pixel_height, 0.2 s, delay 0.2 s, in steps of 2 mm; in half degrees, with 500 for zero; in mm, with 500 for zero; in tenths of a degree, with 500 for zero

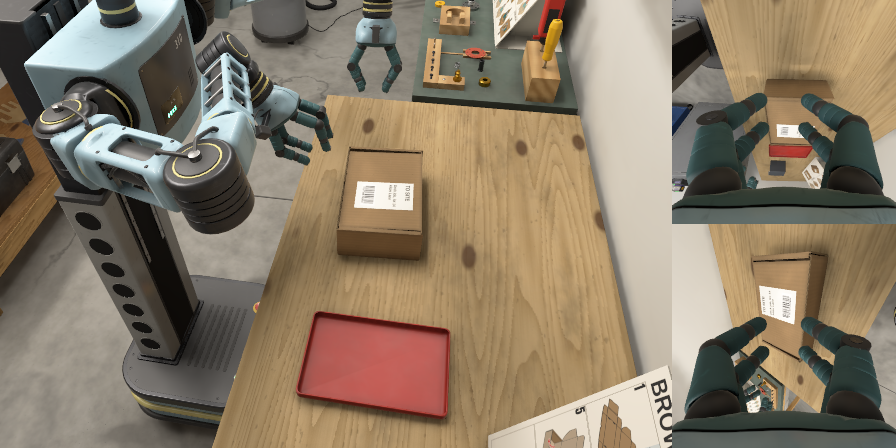R -50 624 786, 64 76 -6, -76 65 8, 35, tips 19 -26 131, 19 25 131, -19 25 131, -19 -26 131. L 68 635 1006, -3 95 -31, 100 0 -10, 34, tips 18 25 131, 19 -25 131, -19 -25 131, -19 25 131. Base. Camera 1675, -1 73 69, 100 2 0

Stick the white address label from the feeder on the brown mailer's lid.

done
